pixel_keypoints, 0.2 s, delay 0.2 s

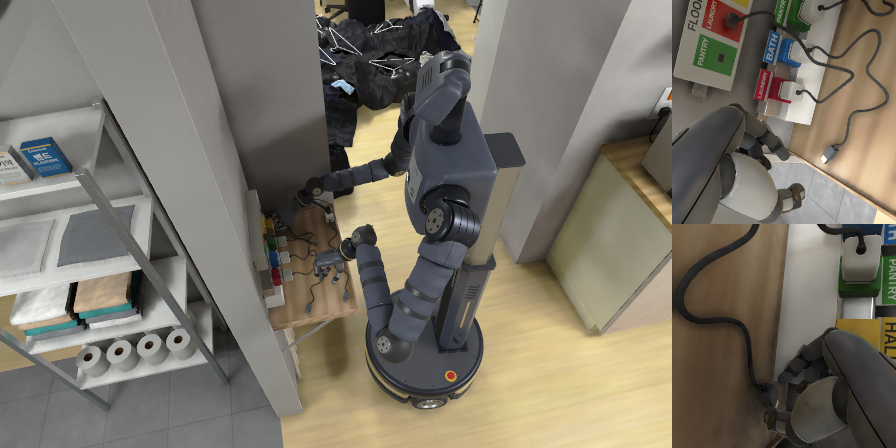R -218 -1 1774, -54 27 80, -45 71 -54, 14, tips 15 27 124, 15 68 125, 6 43 74, -10 40 66, -22 39 59. L -27 173 1436, -9 86 51, 91 27 -30, 15, tips 15 -26 124, 15 -68 125, 7 -44 74, -10 -40 66, -22 -39 60. Base. Camera 1385, -6 -63 -78

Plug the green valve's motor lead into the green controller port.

R458488506446498504443504507t500499500i500500500m500500499r500500500l500500500 L494533500497583499485576501t500500500i500500500m500500500r500499499l500500500
